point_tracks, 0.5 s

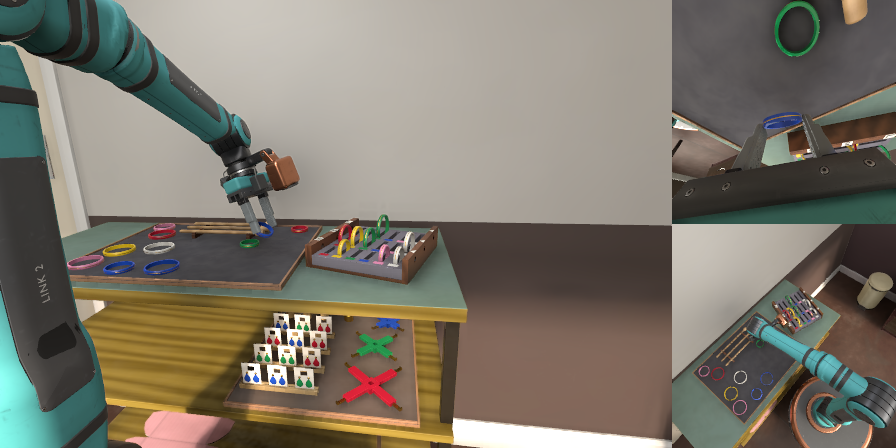R -172 3 878, 35 93 8, 47 -24 85, 50. Camera 314, -3 -96 -27
0: (244.2, 176.7, 0.869)
1: (253.2, 227.9, 0.849)
2: (271.8, 220.6, 0.908)

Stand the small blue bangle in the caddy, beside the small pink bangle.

0: (312.9, 166.9, 0.799)
1: (308.8, 224.2, 0.800)
2: (324.1, 217.0, 0.858)
